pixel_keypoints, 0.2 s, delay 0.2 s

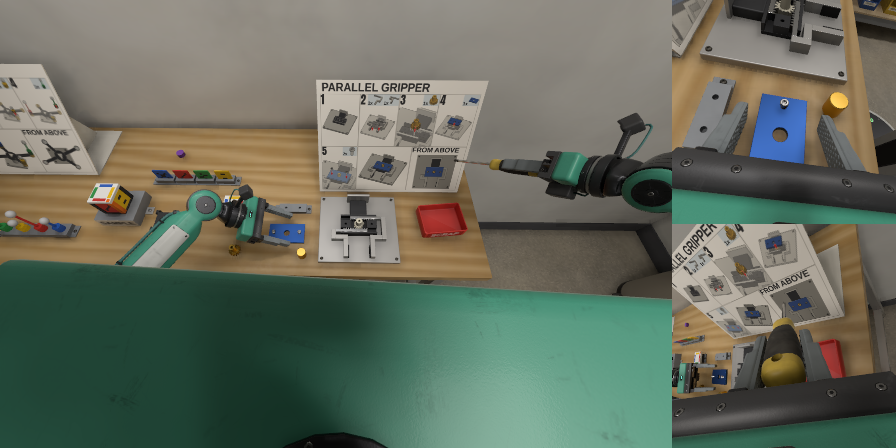R 375 -120 551, -46 -29 84, 85 13 51, 33. L -136 13 714, 82 26 52, 0 89 -45, 74. Base. Head 4 63. Camera 678, 0 -45 -89

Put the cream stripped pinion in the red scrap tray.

R748425499674412515678415485 L418470435462508448464476431 B500500500 E499499
